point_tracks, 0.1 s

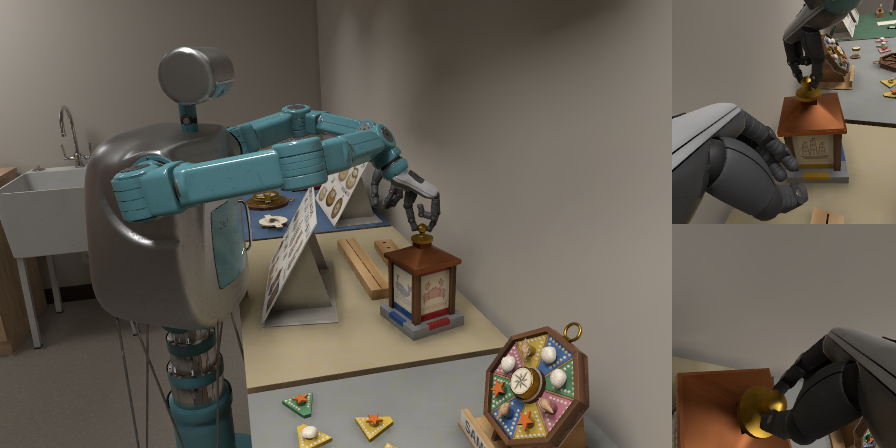R 202 4 1225, 4 95 32, 94 7 -34, 9, tips 14 30 125, 17 64 126, 6 45 69. L 122 -58 1411, -27 96 -9, -79 -16 59, 15, tips 15 -32 124, 21 -62 125, 4 -62 125. Base. Camera 648, -4 -95 -32
0: (421.8, 174.9, 1.187)
1: (415.0, 224.4, 1.230)
2: (427.5, 225.4, 1.220)
3: (0.014, 0.030, 0.125)
4: (0.017, 0.064, 0.126)
5: (0.006, 0.045, 0.069)
10: (391.6, 159.3, 1.423)
11: (374.7, 200.5, 1.422)
12: (385.6, 202.3, 1.401)
13: (0.015, -0.032, 0.124)
14: (0.021, -0.062, 0.125)
15: (0.004, -0.062, 0.125)
base: (0.000, 0.000, 0.000)

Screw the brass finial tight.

0: (421.8, 174.8, 1.187)
1: (415.5, 224.4, 1.230)
2: (426.9, 225.3, 1.220)
3: (0.016, 0.028, 0.125)
4: (0.015, 0.066, 0.126)
5: (0.006, 0.045, 0.068)
10: (391.6, 159.2, 1.423)
11: (374.7, 200.4, 1.422)
12: (385.6, 202.2, 1.401)
13: (0.015, -0.031, 0.124)
